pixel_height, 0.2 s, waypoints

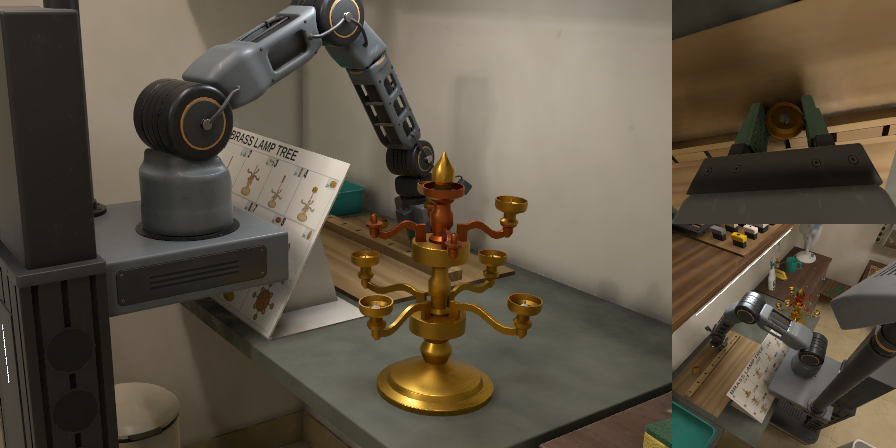R 185 497 1572, 22 97 13, 51 0 -86, 42. Base. Camera 533, 0 28 96, 100 -1 0

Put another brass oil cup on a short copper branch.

R426244037500500500489 B500500500
